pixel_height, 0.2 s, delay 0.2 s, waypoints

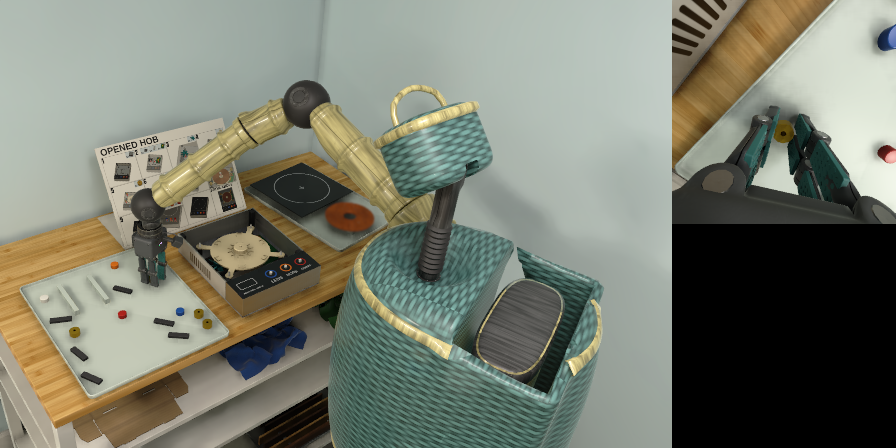R -383 1205 1425, 0 100 0, -34 0 -94, 23. Base. Camera 1233, 6 57 82, 100 -10 0

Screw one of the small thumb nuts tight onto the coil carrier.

R173245090500490500495
